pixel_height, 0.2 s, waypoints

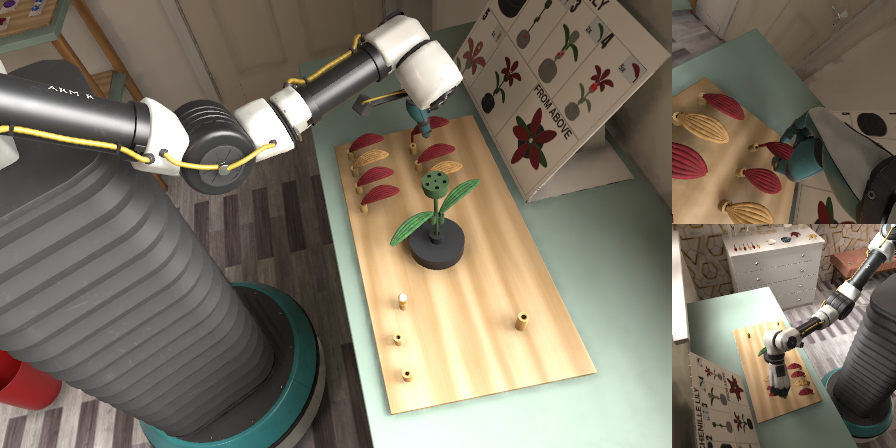R 60 631 662, 15 99 5, -14 -3 99, 12, tips 15 28 124, 15 66 125, 6 44 70, -10 40 62, -22 40 57. Base. Camera 712, -13 80 58, 99 16 0

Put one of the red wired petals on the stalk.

R425121102500514500497t499501500i500497499m500500500r500500500l500500501 B500500500
